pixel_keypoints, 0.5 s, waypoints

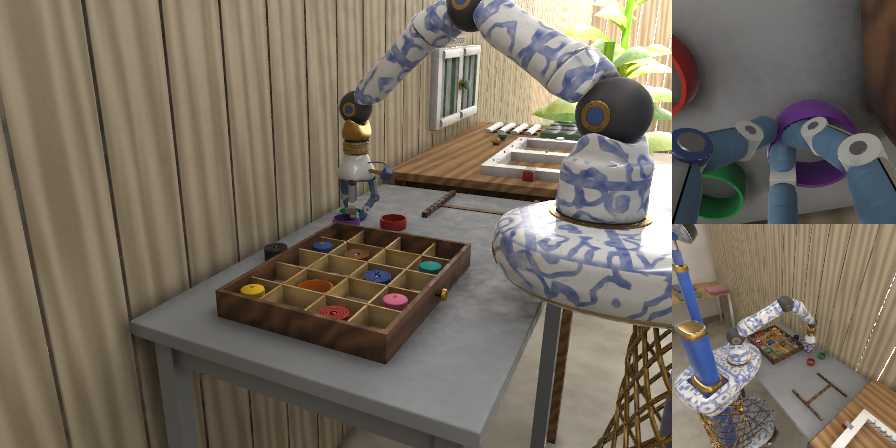R 47 -21 1338, 1 94 33, -96 10 -26, 1, tips 0 -13 146, 6 3 146, -4 2 147. Base. Camera 458, -2 -95 -32

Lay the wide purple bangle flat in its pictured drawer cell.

R514385420520465422515466424t500510495i487493491m515492490 B500500500
